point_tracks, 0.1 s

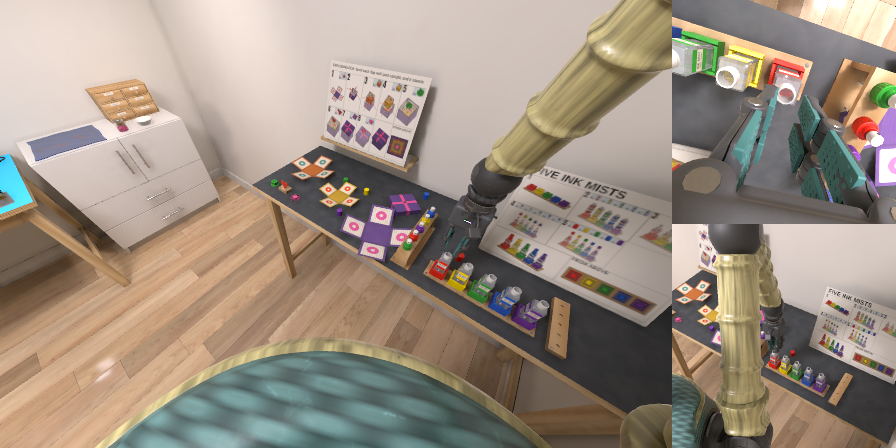R 328 59 629, 0 68 73, -78 -46 43, 23. Camera 623, 0 -69 -73
0: (470.9, 213.4, 0.541)
1: (459.8, 247.8, 0.620)
2: (444.3, 240.1, 0.638)

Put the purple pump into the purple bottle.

0: (463.6, 203.5, 0.550)
1: (454.0, 238.9, 0.628)
2: (438.1, 231.2, 0.647)
